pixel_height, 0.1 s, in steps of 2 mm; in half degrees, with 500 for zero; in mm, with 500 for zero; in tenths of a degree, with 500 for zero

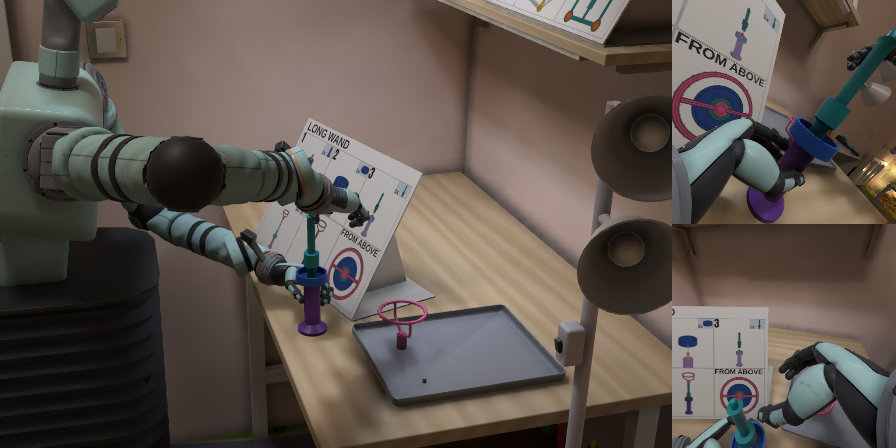R -3 582 1399, -16 74 65, 98 6 18, 49, tips 13 9 105, 17 70 106, 3 70 105. L -44 752 1437, 23 17 -96, -97 0 -24, 23, tips 14 -21 104, 20 -55 105, 3 -56 105. Base. Camera 1555, 0 39 92, 100 0 0

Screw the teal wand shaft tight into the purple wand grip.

R336231476517493503501t500500500i500500500m500500500 L311298400500500500485t503456476i495531484m501517493 B500500500
